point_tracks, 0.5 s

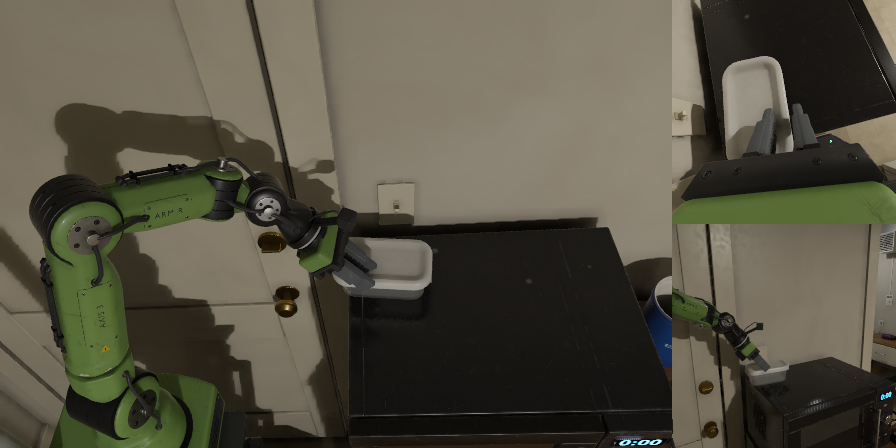R 49 83 930, 69 54 48, -14 76 -64, 26. Camera 843, -10 -65 -75
0: (313.0, 235.2, 0.872)
1: (365.7, 262.0, 0.945)
2: (362.8, 284.4, 0.915)

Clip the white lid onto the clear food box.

0: (326.7, 215.3, 0.877)
1: (378.1, 243.8, 0.949)
2: (375.5, 265.5, 0.920)
